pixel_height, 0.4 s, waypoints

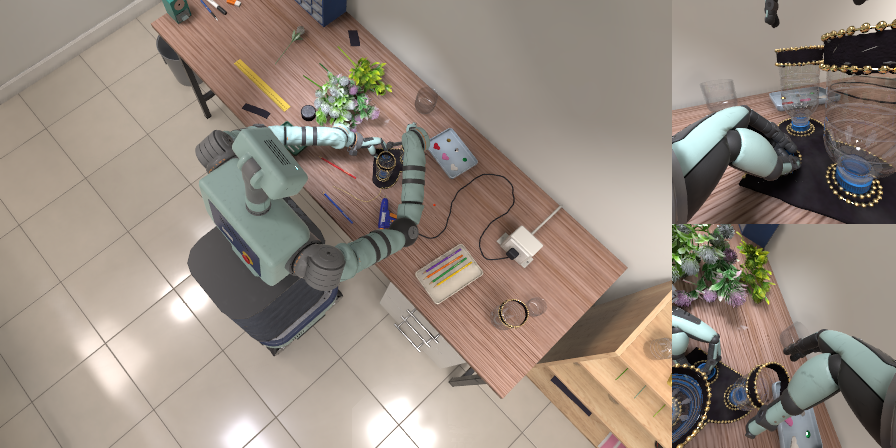R 269 1577 845, 0 100 -2, 19 2 98, 81, tips 12 -10 103, 18 88 105, 3 89 105. L 198 1728 858, 52 71 -48, -79 19 -58, 3, tips 12 -31 104, 17 -48 106, 4 -47 105. Base. Camera 1753, 1 95 32, 100 -1 0

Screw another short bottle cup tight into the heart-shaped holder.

R412139152501442501500t500500500i500501500m500500500 L382157022500500501501t500500500i500500500m500498502 B500500500
